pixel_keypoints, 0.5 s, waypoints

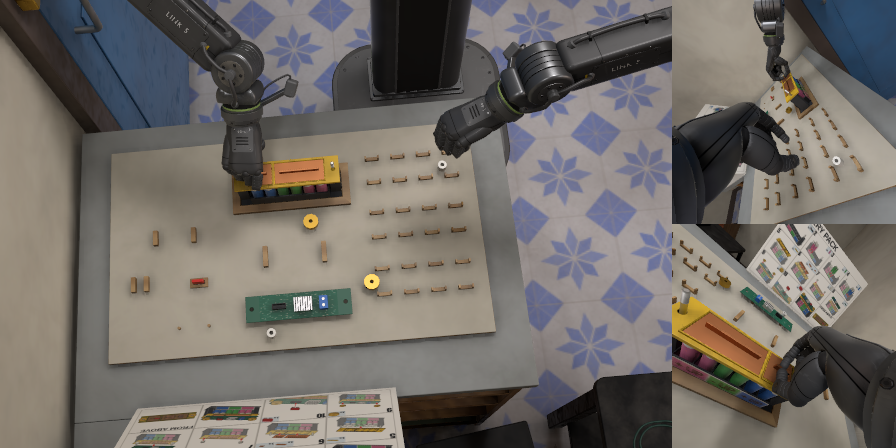R -129 -78 1387, 7 41 91, -4 91 -41, 0, tips 15 32 90, 16 44 91, 6 38 54, -8 35 48, -18 34 44. L 186 -128 1326, -7 45 89, 97 -18 16, 11, tips 12 -23 105, 13 -56 106, 5 -37 62, -8 -34 55, -18 -33 50. Base. Camera 1364, -6 -32 -95

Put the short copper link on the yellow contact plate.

R412377503423421503422437503t501504498i500497498m500500500r500499501l500500500 L631313500625376500605382500t500500500i500500500m500500500r500500500l500500500 B500500500
